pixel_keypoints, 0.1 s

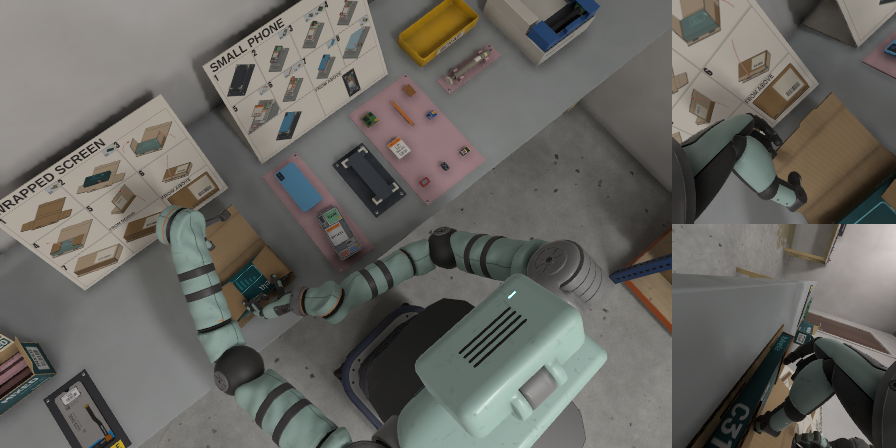R -180 158 1171, -60 -45 66, -73 65 -21, 52, tips 10 -6 103, 13 80 106, 5 37 62. L -299 31 1137, 25 50 83, 63 57 -53, 26, tips 13 -10 91, 14 -61 89, 5 -37 62. Base. Camera 1984, 0 -26 -97

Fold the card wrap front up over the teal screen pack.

R449642507433584506413613509t507501501i508497501m500499500 L342479500374529500363508503t500503502i499495507m500500500 B500500500
